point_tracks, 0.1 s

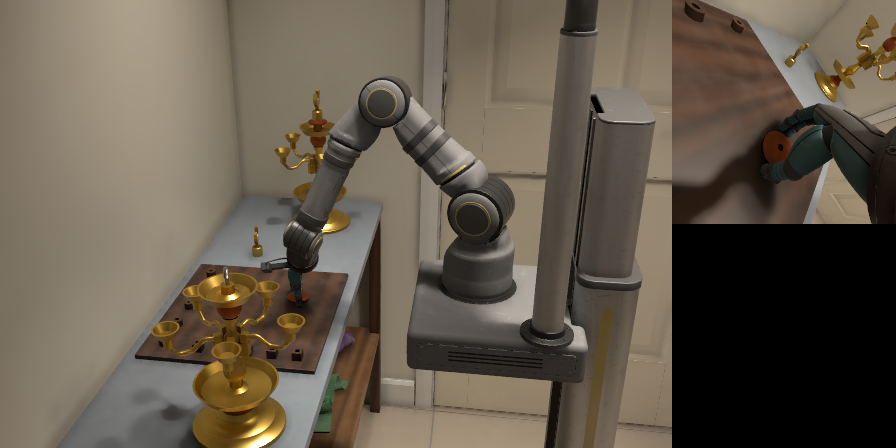R -84 156 1675, 2 91 42, -11 -41 90, 52, tips 12 8 104, 20 72 105, 5 73 105. Base. Camera 857, -2 -91 -42
0: (294.0, 245.0, 1.625)
1: (297.6, 302.6, 1.643)
2: (295.6, 286.2, 1.708)
3: (0.012, 0.008, 0.104)
4: (0.020, 0.072, 0.105)
5: (0.005, 0.073, 0.105)
base: (0.000, 0.000, 0.000)

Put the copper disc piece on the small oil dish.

0: (294.0, 245.5, 1.625)
1: (297.5, 302.2, 1.646)
2: (295.7, 287.9, 1.703)
3: (0.012, 0.012, 0.104)
4: (0.020, 0.066, 0.105)
5: (0.005, 0.068, 0.105)
